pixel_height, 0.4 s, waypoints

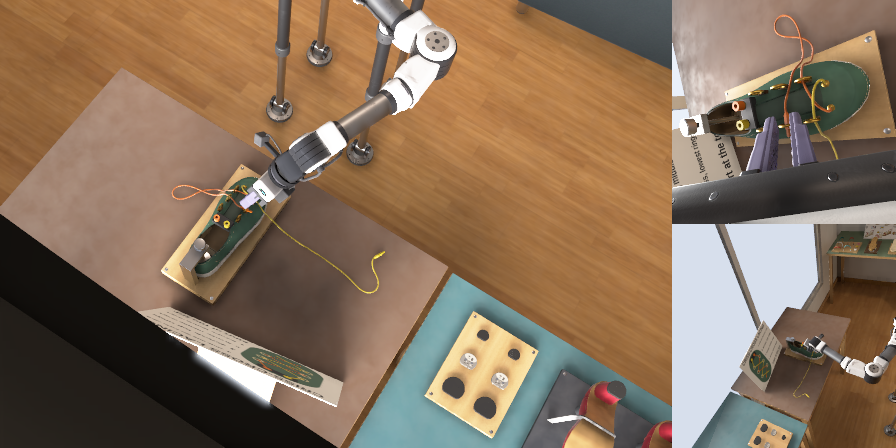R -70 1574 638, -55 82 -13, 48 44 76, 14. Base. Camera 1699, 7 93 35, 100 -8 0

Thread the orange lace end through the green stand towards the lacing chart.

R253203123482483472500 B500500500
